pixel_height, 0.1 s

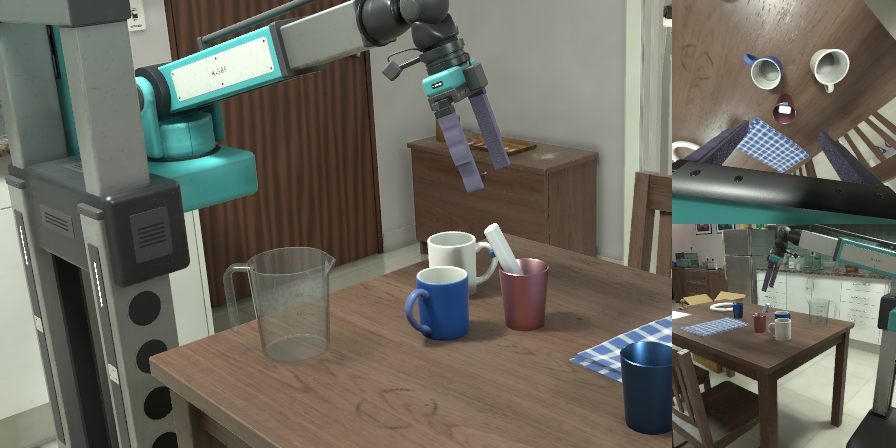R 202 364 1380, 29 94 -15, 44 0 90, 128. Camera 610, -2 30 95, 100 8 0

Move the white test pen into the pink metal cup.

R485165254500500500500
